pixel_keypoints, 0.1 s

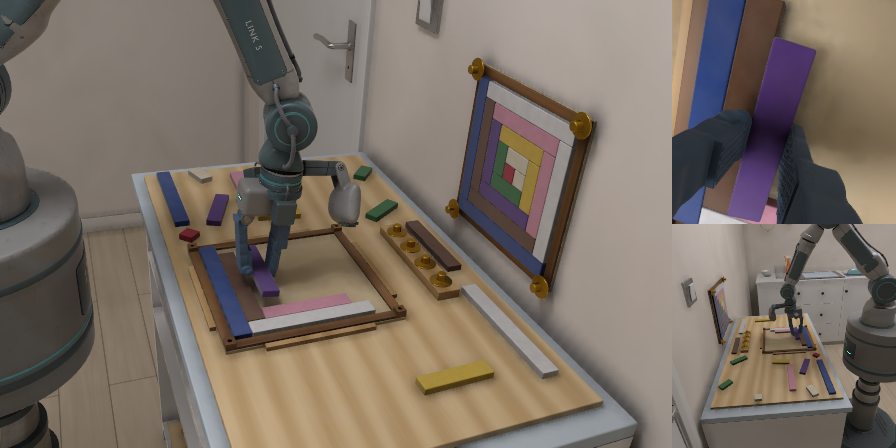R -111 68 1081, -18 88 45, 91 -2 40, 26. Base. Camera 1446, 6 -87 -49

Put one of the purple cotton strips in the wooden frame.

R441465501418566502442564500 B500500500
